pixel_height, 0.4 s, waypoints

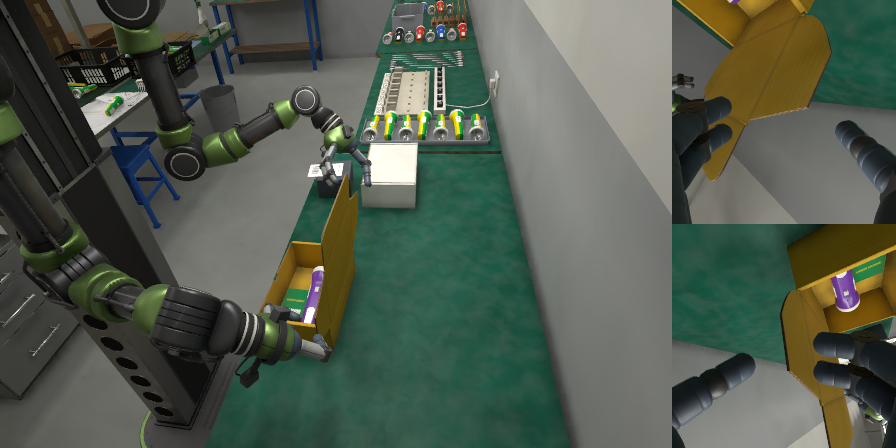R -113 589 438, 34 72 60, -81 -11 58, 39, tips 0 -29 129, 12 28 131, -12 28 131. L -24 554 848, 16 54 -83, 84 38 40, 80, tips 0 49 146, 12 -48 147, -12 -48 147. Base. Camera 796, -7 63 78, 99 11 0

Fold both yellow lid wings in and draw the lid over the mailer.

R310330202497494493501t500499500i500500500m500500500 L355190202531540469499t500501500i500500499m500500500 B500500500
